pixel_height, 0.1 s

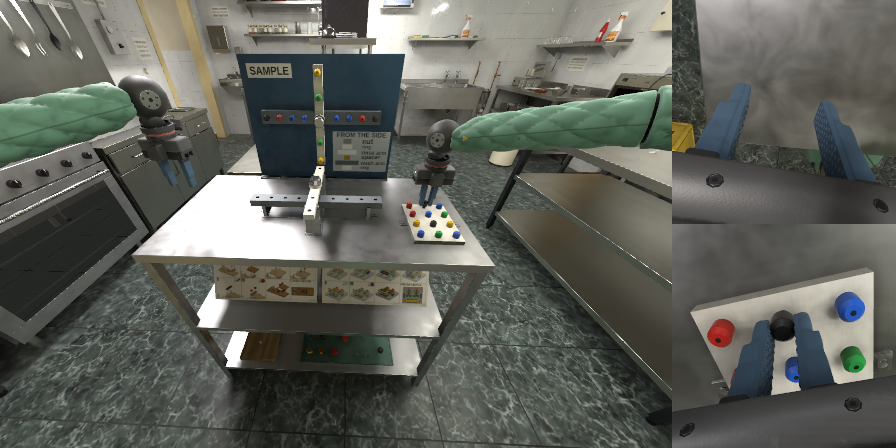R 298 391 636, 0 100 0, 100 0 -3, 17. L -436 289 578, 0 100 0, 99 0 -15, 50. Camera 430, 0 61 80, 100 0 0

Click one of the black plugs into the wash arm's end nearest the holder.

R424196060500500500483 L181181142
